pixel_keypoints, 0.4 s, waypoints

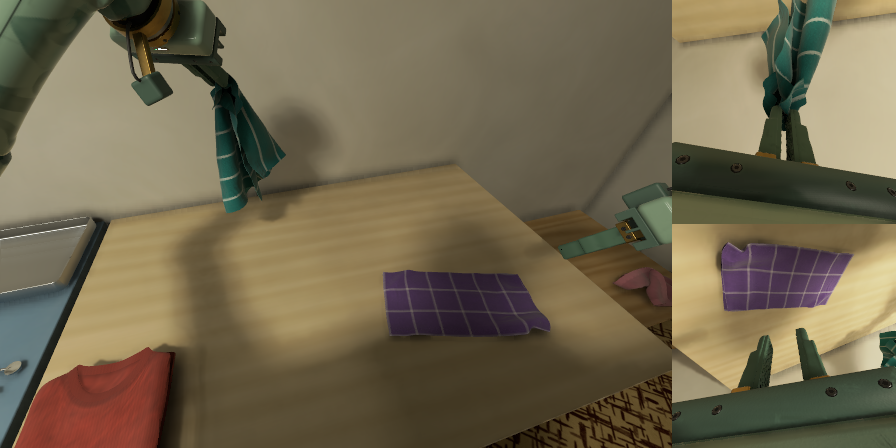R 351 36 421, -43 40 81, -87 6 -50, 28. L -180 -220 431, 13 1 99, -98 -12 14, 7. Base. Head 0 42. Camera 1281, 0 -74 -67

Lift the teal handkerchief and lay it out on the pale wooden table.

R821528587707540545701539524 L319193502372278501386280502 B500500500
